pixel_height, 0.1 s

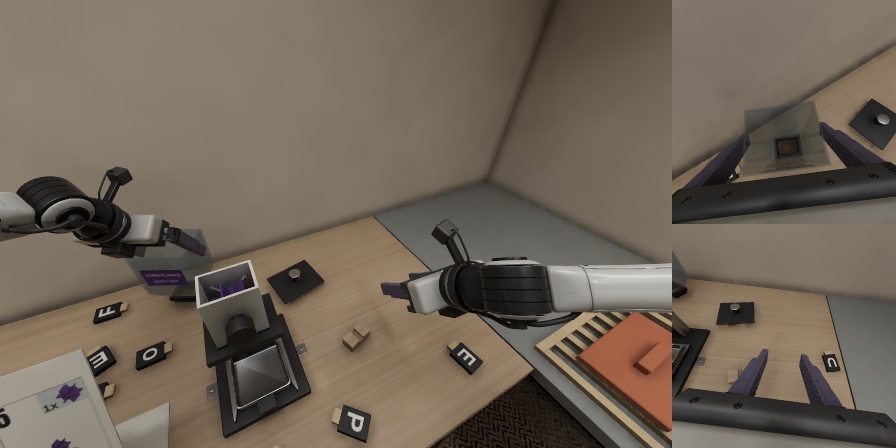R 135 422 361, -26 72 64, 92 0 38, 58. L -381 403 443, -1 83 56, 100 0 2, 128. Base. Camera 560, 0 59 80, 100 0 0

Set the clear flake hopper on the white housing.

L169249157500499500460 B500500500
